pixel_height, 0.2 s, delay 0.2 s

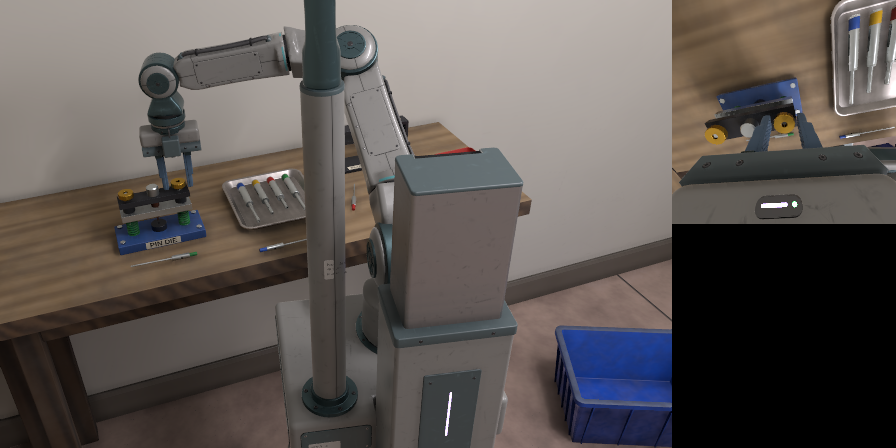R -328 687 1192, 0 100 0, 97 0 24, 37. Base. Camera 808, -1 56 83, 100 1 0

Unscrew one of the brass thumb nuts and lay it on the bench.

R177180121500613500500 B500500500
